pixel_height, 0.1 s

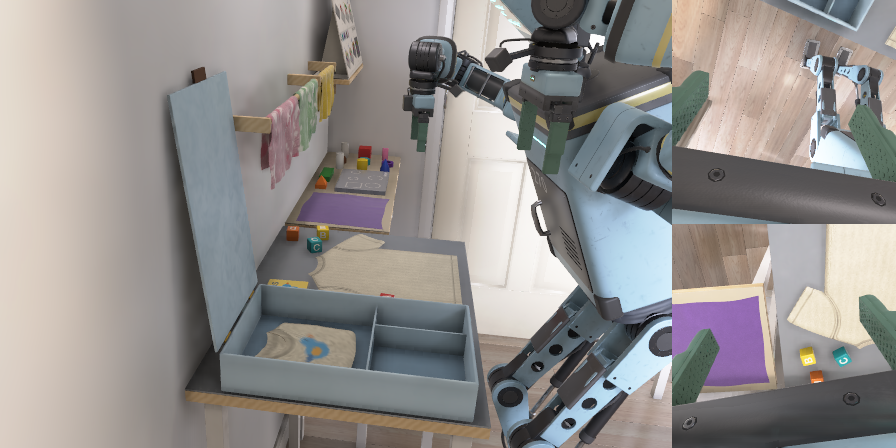R 222 369 1473, 0 100 1, 0 1 -100, 110. L 302 221 836, 0 100 1, -1 -1 100, 110. Base. Camera 648, 1 38 92, 100 -4 0

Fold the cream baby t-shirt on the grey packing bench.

R417140279 L537159418504496501500 B500500500
